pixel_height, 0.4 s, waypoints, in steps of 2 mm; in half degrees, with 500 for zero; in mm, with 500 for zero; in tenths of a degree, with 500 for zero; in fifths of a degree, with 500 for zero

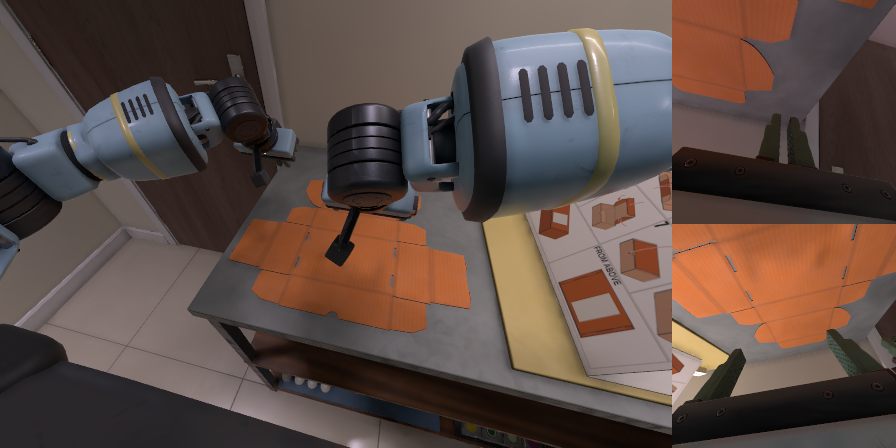R 56 297 312, 14 82 56, -97 1 23, 102. L -123 338 516, 13 81 58, -98 0 22, 10. Base. Head 13 47. Camera 1286, 0 73 68, 100 0 0

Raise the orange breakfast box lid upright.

R361240443524500495497 L298166443500501500490 B500500500
